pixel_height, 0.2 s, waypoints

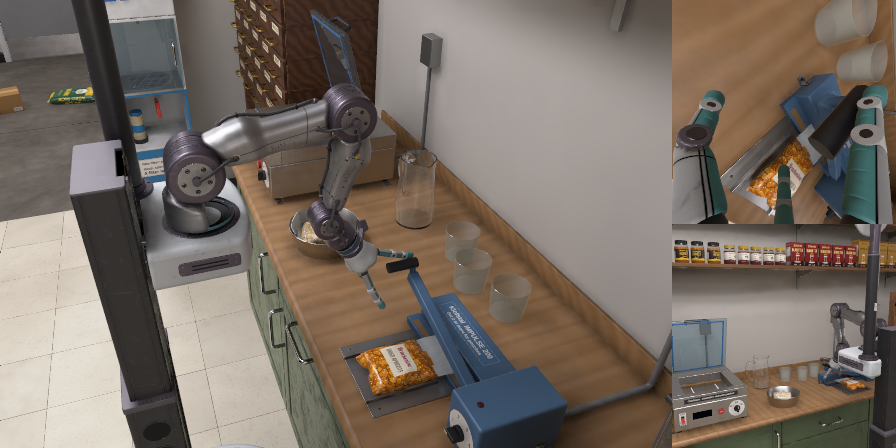R 106 816 1014, 56 81 17, 67 -32 -68, 119, tips 0 -68 123, 71 41 117, -59 34 123. Camera 939, 0 55 84, 100 0 0

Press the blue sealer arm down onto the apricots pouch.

R381276133500501501500t500499499i492495505m500500500
